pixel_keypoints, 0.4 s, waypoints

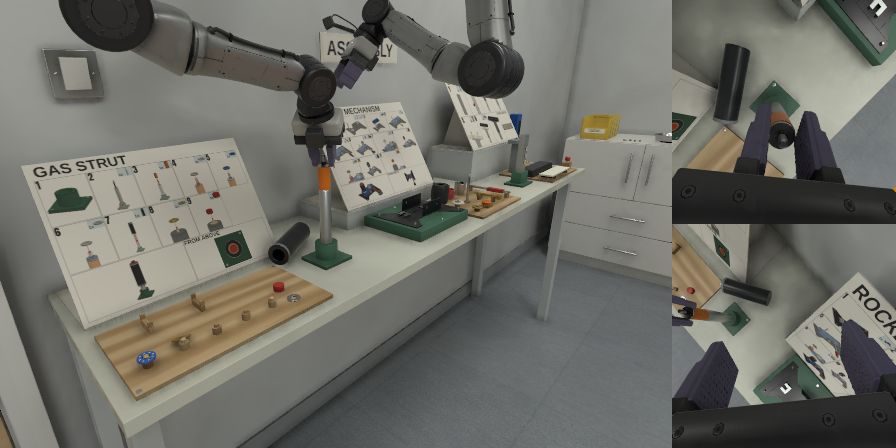R 15 -358 985, -54 82 18, -20 -33 92, 94. L -26 -143 839, 11 67 74, 98 5 -19, 25. Base. Camera 1168, -3 -94 -34

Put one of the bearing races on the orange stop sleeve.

L479324500500399498474398502 B500500500
